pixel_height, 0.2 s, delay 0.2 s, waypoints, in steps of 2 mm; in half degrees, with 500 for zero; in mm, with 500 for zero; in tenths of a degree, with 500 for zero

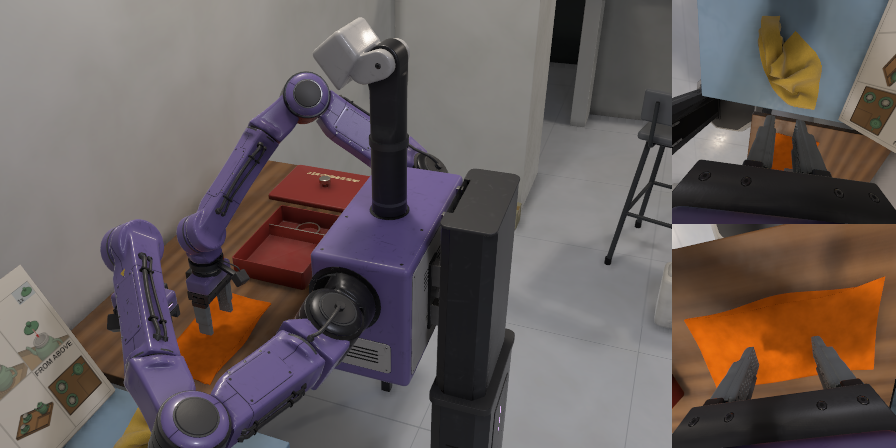R -295 974 1220, 0 100 0, -39 0 -92, 68. L -342 832 957, 0 100 0, -93 0 38, 24. Base. Camera 1803, -2 53 85, 100 5 0

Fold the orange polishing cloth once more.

R217330396500498501500 L155350486 B500500500
